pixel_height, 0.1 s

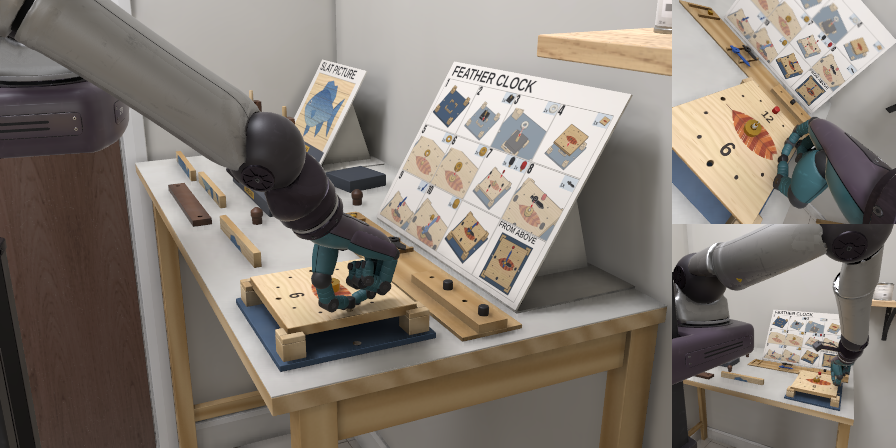R 11 366 764, 0 100 0, 80 0 60, 2, tips 17 34 106, 19 57 108, 7 45 62, -10 43 56, -22 41 51. Base. Camera 410, -1 32 95, 100 2 0

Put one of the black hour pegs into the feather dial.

R352311040500500500498t502507497i501492495m500500500r500500500l501499501
